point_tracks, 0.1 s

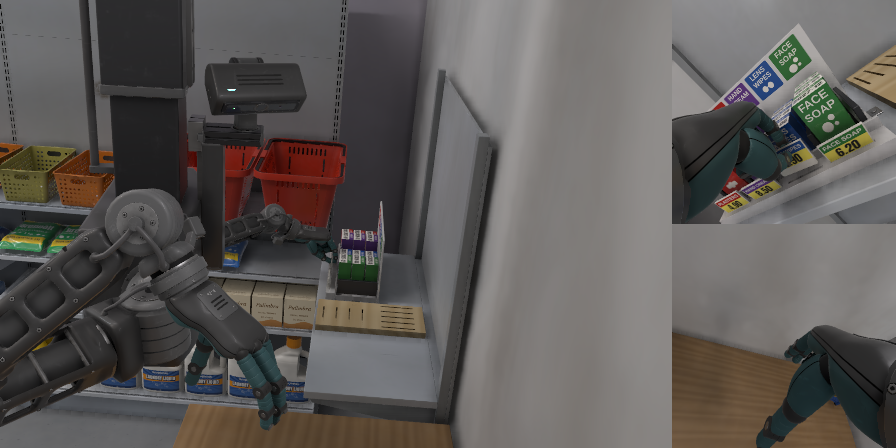R -118 194 781, -6 92 38, 90 21 -38, 96, tips 15 -12 123, 21 106 124, 4 106 125, -13 107 122. L -24 111 2055, 36 82 46, -93 37 6, 0, tips 19 -52 119, 22 -64 125, 5 -36 72, -9 -32 67. Base. Camera 953, 7 -92 -38
0: (233.5, 299.3, 0.736)
1: (192.0, 375.5, 0.803)
2: (276.5, 406.2, 0.759)
3: (0.015, -0.012, 0.123)
4: (0.021, 0.106, 0.124)
5: (0.004, 0.106, 0.125)
6: (-0.013, 0.107, 0.122)
10: (312.6, 227.6, 2.000)
11: (324.3, 260.7, 2.055)
12: (330.3, 258.3, 2.054)
13: (0.019, -0.052, 0.119)
14: (0.022, -0.064, 0.125)
15: (0.005, -0.036, 0.072)
16: (-0.009, -0.032, 0.067)
base: (0.000, 0.000, 0.000)

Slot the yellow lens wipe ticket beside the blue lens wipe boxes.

0: (233.6, 299.3, 0.736)
1: (192.1, 375.4, 0.803)
2: (276.6, 406.2, 0.759)
10: (313.1, 228.3, 1.998)
11: (324.5, 261.2, 2.055)
12: (330.6, 258.7, 2.054)
13: (0.019, -0.057, 0.117)
14: (0.021, -0.056, 0.122)
16: (-0.009, -0.033, 0.067)
